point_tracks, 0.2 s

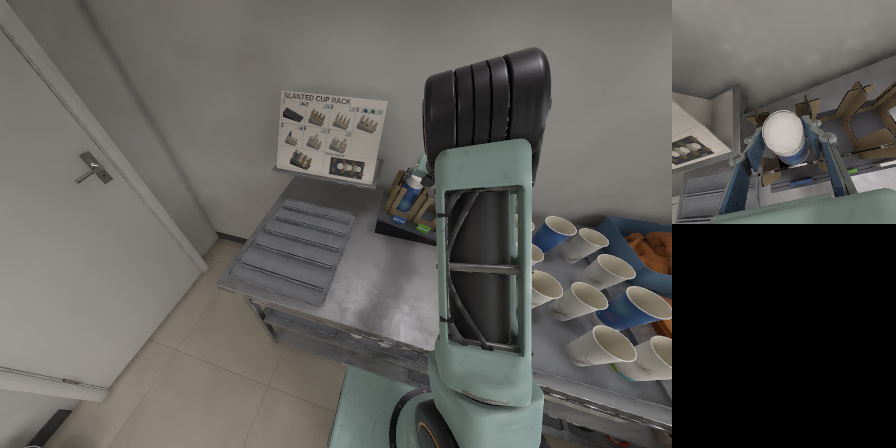R 291 -159 808, 4 3 100, 94 34 -5, 61. Base. Head 17 47. Camera 1570, 0 -68 -73
0: (428.2, 170.1, 0.688)
1: (405.0, 175.1, 0.810)
2: (426.5, 182.5, 0.806)
base: (0.000, 0.000, 0.000)
head: (0.297, 0.819)

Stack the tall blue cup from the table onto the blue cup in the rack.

0: (427.0, 171.7, 0.696)
1: (405.4, 177.3, 0.818)
2: (424.0, 183.7, 0.814)
